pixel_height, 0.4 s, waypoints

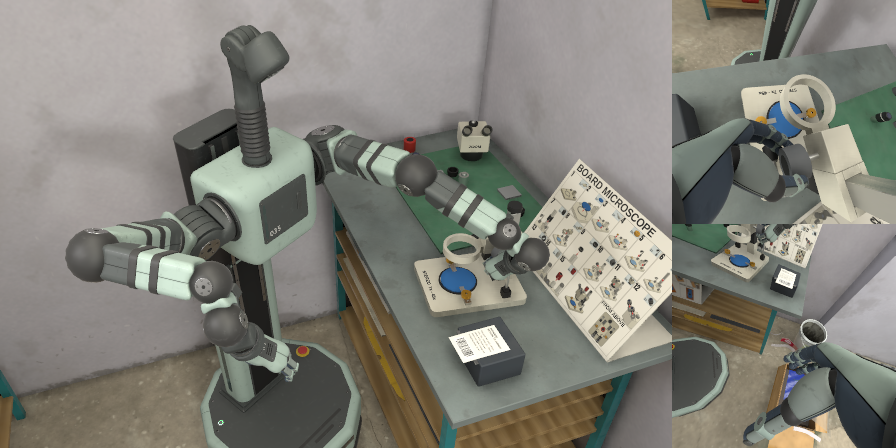R -169 955 753, -32 88 36, 93 35 -3, 81, tips 13 -10 103, 18 89 104, 3 90 105, -11 90 102. L 361 1057 1132, 33 44 84, 71 -70 9, 33, tips 12 -17 104, 20 -62 105, 5 -62 105, -8 -36 46. Base. Camera 1209, -2 64 77, 100 4 0

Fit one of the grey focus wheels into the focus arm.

R263359254t500500500i500500500m500500500 L500254152500499499486t503468489i498517496m499516495r500501501 B500500500
